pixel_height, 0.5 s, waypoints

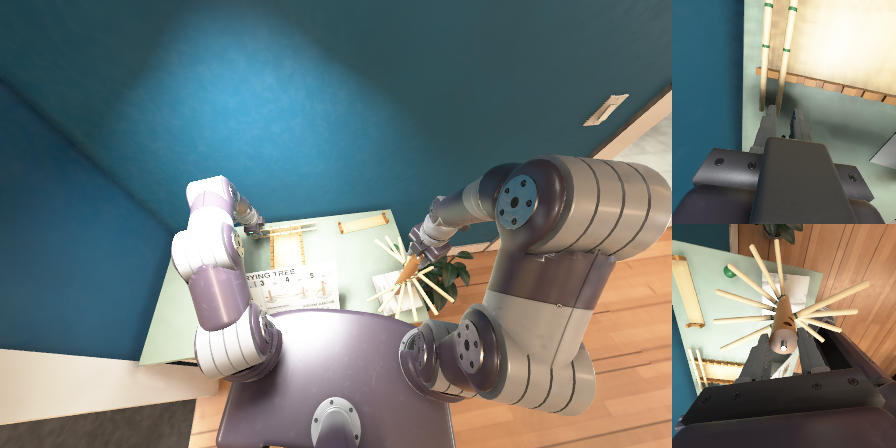R 243 603 296, 1 100 1, 49 0 -87, 37. L -337 825 533, -3 98 20, 16 20 -97, 23. Base. Camera 933, 0 82 57, 100 0 0

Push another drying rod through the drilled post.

R417257329500500500490 L256233070502498501500 B500500500
